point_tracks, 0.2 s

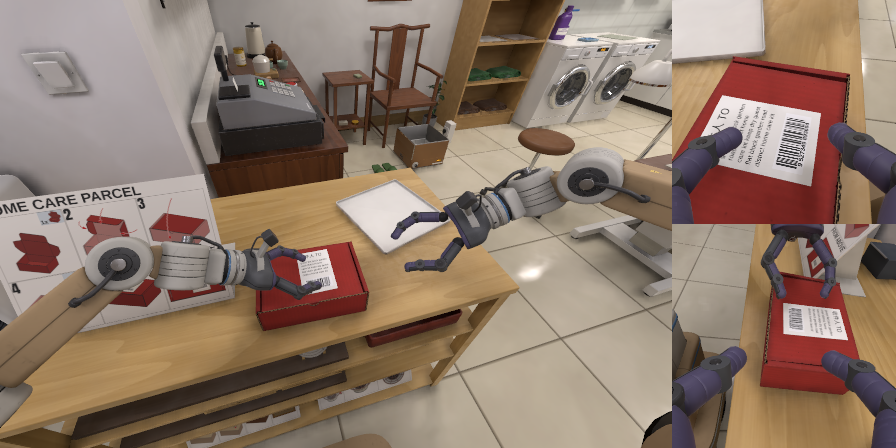R 132 48 509, -86 43 26, -21 -77 60, 55, tips 0 -36 146, 0 36 147. L -61 98 561, 73 15 67, 47 61 -64, 62, tips 0 40 146, 0 -38 146. Base. Camera 581, 0 -73 -68
0: (466.6, 220.9, 0.478)
1: (411.7, 265.3, 0.487)
2: (397.4, 232.7, 0.531)
3: (0.000, -0.036, 0.146)
4: (0.000, 0.036, 0.147)
10: (253.0, 267.4, 0.480)
11: (314.3, 284.6, 0.534)
12: (298.7, 256.4, 0.587)
13: (0.000, 0.040, 0.146)
14: (0.000, -0.038, 0.146)
base: (0.000, 0.000, 0.000)

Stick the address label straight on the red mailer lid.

0: (466.6, 221.1, 0.478)
1: (411.6, 265.5, 0.487)
2: (397.3, 232.9, 0.531)
10: (229.7, 263.5, 0.454)
11: (296.1, 281.6, 0.509)
12: (282.9, 254.4, 0.559)
13: (0.000, 0.037, 0.146)
14: (0.000, -0.036, 0.146)
